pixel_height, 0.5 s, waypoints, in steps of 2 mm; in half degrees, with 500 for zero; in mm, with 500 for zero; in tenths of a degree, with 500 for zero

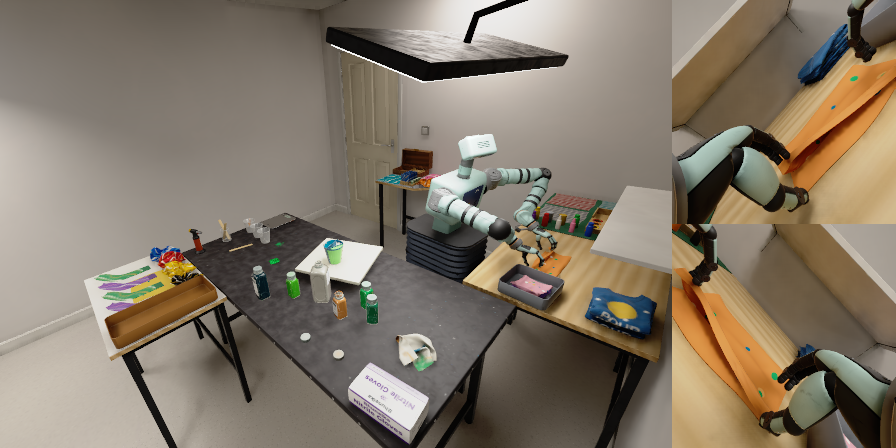R 906 891 1283, 25 94 -21, 72 -33 -61, 40, tips 13 13 105, 18 65 105, 3 66 105. L 1054 892 1424, 20 94 -27, -56 33 76, 40, tips 13 -13 105, 17 -65 105, 4 -65 105. Base. Camera 1704, -3 42 91, 100 8 0

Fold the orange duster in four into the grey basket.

R534257425505483510501t500500500i500500500m500500500 L546241424510518506499t500499500i500500500m500500501
